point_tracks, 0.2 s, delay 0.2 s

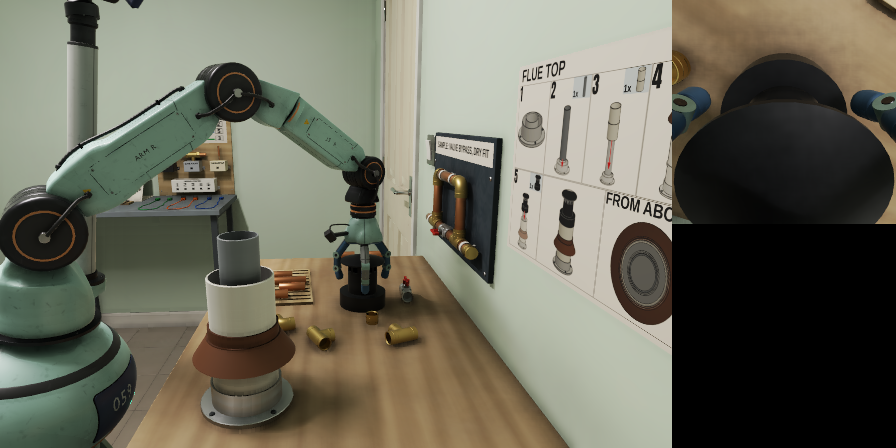R 63 127 1085, 1 98 22, -2 -22 98, 110, tips 0 -65 147, 52 30 147, -55 32 147. Base. Camera 429, -1 -98 -22
0: (362.1, 227.4, 1.059)
1: (364.1, 286.5, 1.022)
2: (359.7, 268.0, 1.149)
3: (0.000, -0.065, 0.147)
4: (0.052, 0.030, 0.147)
5: (-0.055, 0.032, 0.147)
base: (0.000, 0.000, 0.000)

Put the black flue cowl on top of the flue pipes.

0: (362.0, 227.6, 1.059)
1: (363.9, 285.7, 1.028)
2: (359.9, 268.8, 1.143)
3: (0.000, -0.066, 0.147)
4: (0.044, 0.025, 0.147)
5: (-0.047, 0.028, 0.147)
